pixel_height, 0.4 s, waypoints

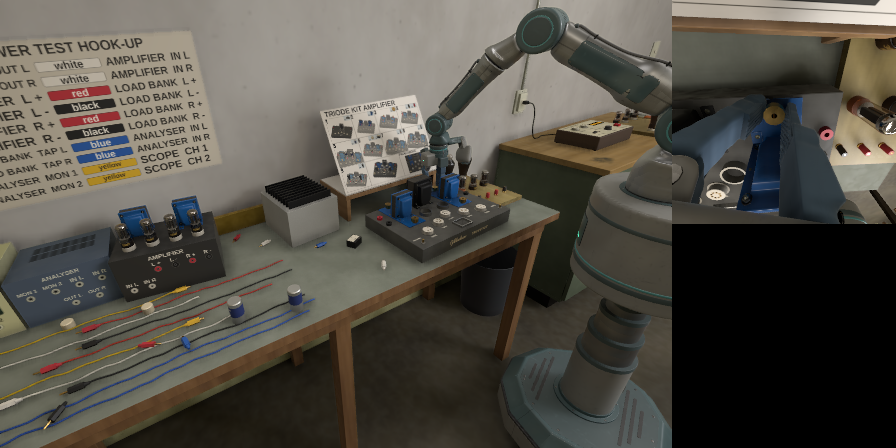R 358 534 1205, 6 100 2, 97 -7 24, 24. Base. Camera 589, -3 49 87, 100 7 0

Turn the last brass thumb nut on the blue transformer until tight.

R436188054500597501488 B500500500
